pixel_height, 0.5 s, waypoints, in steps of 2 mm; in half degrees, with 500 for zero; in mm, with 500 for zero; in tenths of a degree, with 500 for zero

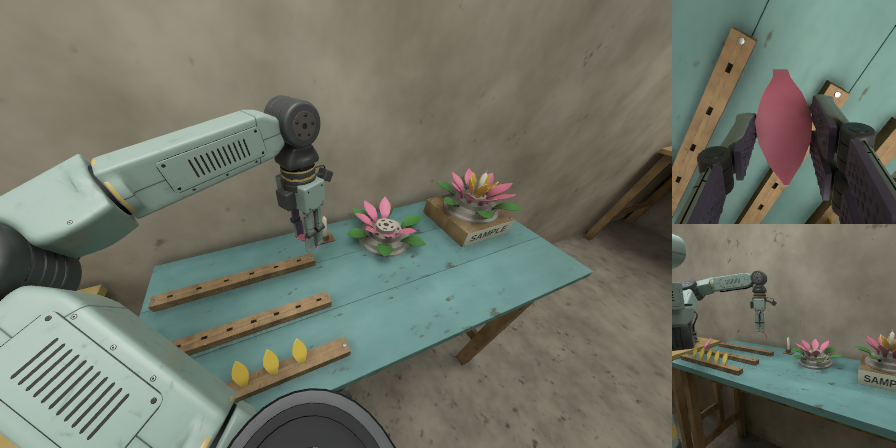R -68 355 370, 1 100 -3, 76 -3 -65, 37. Base. Camera 1349, 0 65 76, 100 0 0

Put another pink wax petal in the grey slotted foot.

R359215497499389499499 B500500500
